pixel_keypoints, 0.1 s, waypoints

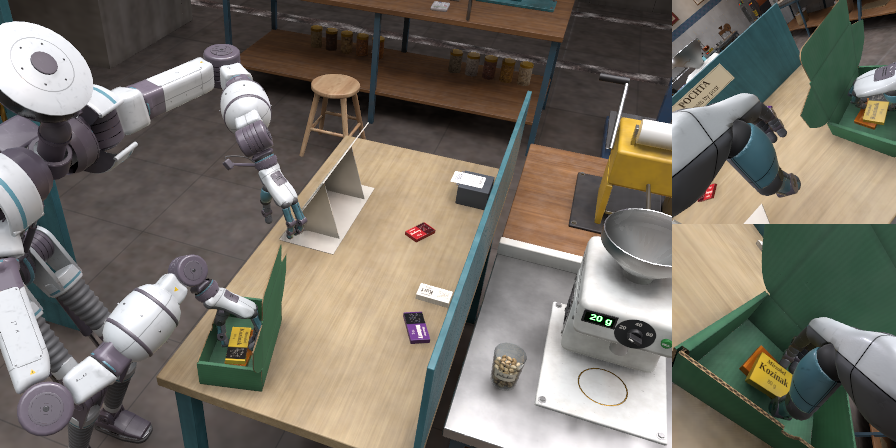R -252 312 1771, 2 91 42, 100 1 -6, 52, tips 20 14 153, 29 85 154, 6 88 155. L -157 3 1865, -3 80 60, -75 -41 52, 71, tips 21 -12 153, 30 -104 155, 6 -104 155. Base. Camera 2135, 3 -80 -60

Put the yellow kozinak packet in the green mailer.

R402617501388674501423676501t501496500i502525500m500512500 L443447500433491499454509501t500500500i500500500m500500499 B500500500
